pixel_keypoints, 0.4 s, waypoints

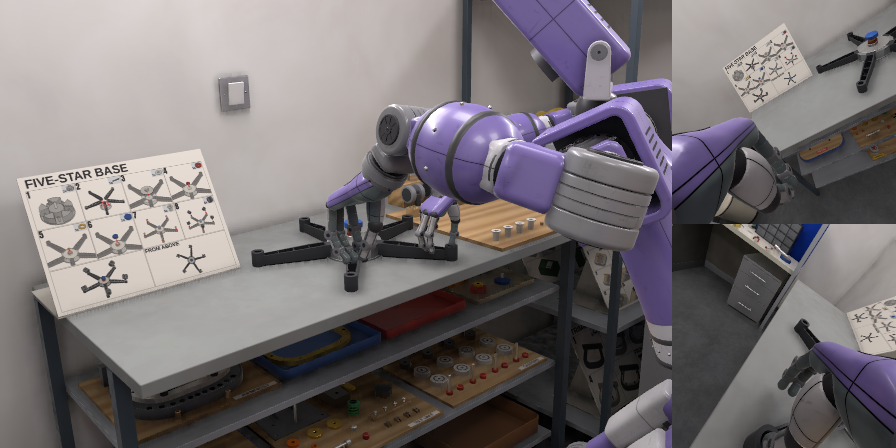R 241 46 1665, 4 96 29, -83 19 -52, 52, tips 15 14 124, 24 81 125, 6 81 125, -10 40 66. L 37 43 1094, 4 96 29, 75 16 -64, 0, tips 14 -41 123, 22 -50 125, 4 -50 125, -13 -51 122. Base. Camera 582, -4 -96 -29

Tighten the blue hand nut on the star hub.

R606447520619516520593526518t499495500i500500500m500500500r500500500 L521425500t501498499i500503499m500501499r500500500 B500500500
